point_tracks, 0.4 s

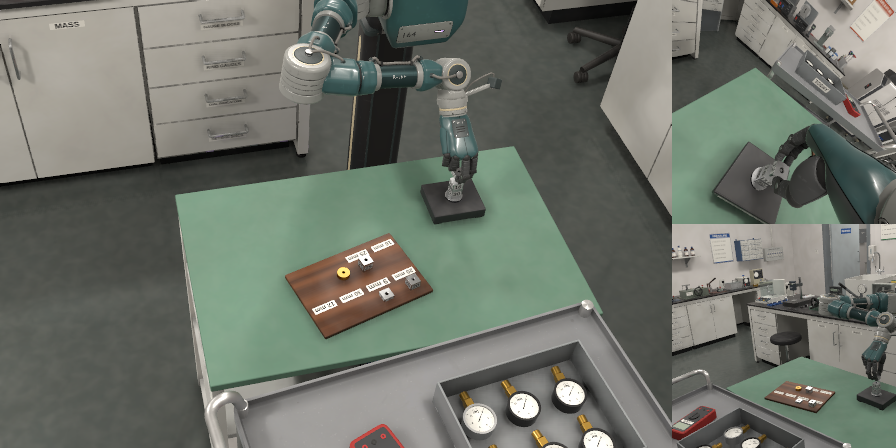R 276 -118 2032, -5 66 75, 26 74 -62, 19, tips 14 29 124, 24 63 125, 6 63 125, -10 43 56, -22 42 51. Base. Camera 2351, 5 -66 -75
0: (467.2, 130.7, 1.941)
1: (455.7, 164.0, 2.044)
2: (461.7, 176.2, 2.020)
3: (0.014, 0.029, 0.124)
4: (0.024, 0.063, 0.125)
5: (0.006, 0.063, 0.125)
6: (-0.010, 0.043, 0.056)
7: (-0.022, 0.042, 0.051)
base: (0.000, 0.000, 0.000)

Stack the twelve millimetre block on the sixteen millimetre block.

0: (465.8, 136.7, 1.954)
1: (455.6, 171.7, 2.052)
2: (459.2, 179.2, 2.037)
3: (0.016, 0.039, 0.121)
4: (0.023, 0.058, 0.123)
5: (0.006, 0.058, 0.123)
6: (-0.011, 0.043, 0.056)
